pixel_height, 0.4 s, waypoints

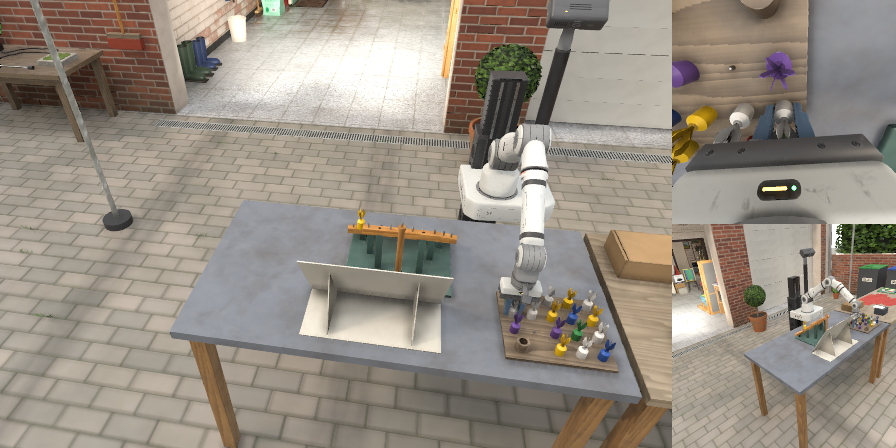R 530 1097 946, 0 100 0, -99 0 15, 26. Base. Camera 1126, -1 62 78, 100 1 0

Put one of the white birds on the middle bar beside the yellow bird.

R512309033500501500491 B500500500
